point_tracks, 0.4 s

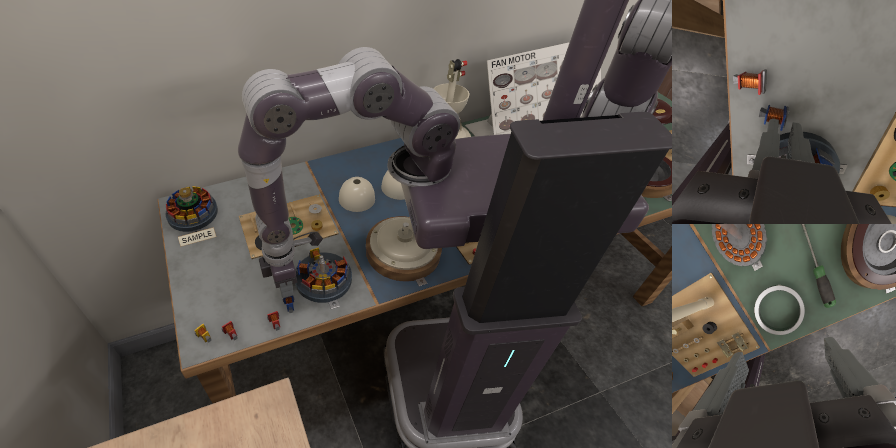R 681 -220 1161, 3 68 73, 100 -8 3, 94. L -119 153 1099, 4 68 73, -29 -69 66, 15. Base. Camera 967, -3 -68 -73
0: (626.3, 93.3, 1.074)
1: (583.6, 137.3, 1.159)
2: (627.8, 134.0, 1.163)
10: (278.7, 255.4, 1.011)
11: (283.5, 281.4, 1.110)
12: (286.6, 292.9, 1.087)
base: (0.000, 0.000, 0.000)

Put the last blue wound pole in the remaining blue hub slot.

0: (626.5, 93.4, 1.074)
1: (583.7, 137.3, 1.160)
2: (627.9, 134.1, 1.164)
10: (278.9, 256.3, 1.012)
11: (283.2, 282.0, 1.111)
12: (286.3, 293.6, 1.088)
